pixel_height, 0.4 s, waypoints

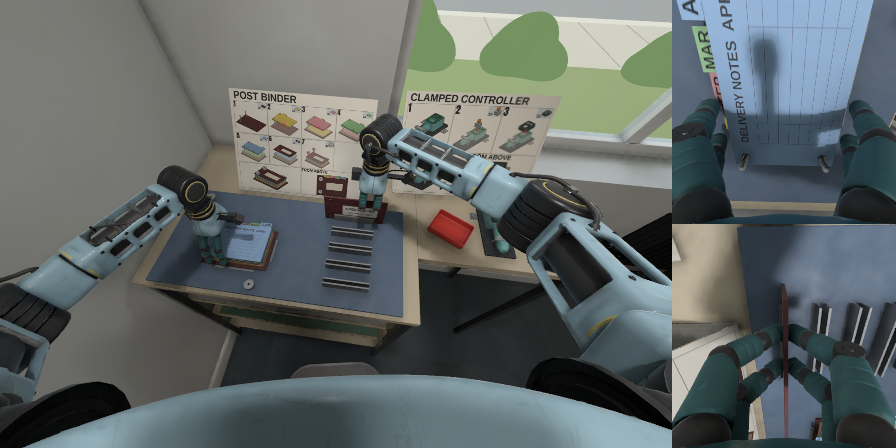R 91 548 423, 0 100 0, -14 0 -99, 0, tips 19 -6 130, 19 8 130, -19 8 130, -19 -6 130. L -305 603 343, 1 100 1, -14 2 -99, 112, tips 19 66 131, 19 -66 132, -19 -66 131, -19 66 131. Base. Camera 650, 0 84 54, 100 0 0

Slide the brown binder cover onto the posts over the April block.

R370193143500500500500t500522486i500466474m500465473r500534474 L219230087t500500500i500501500m500499500r500499500 B500500500
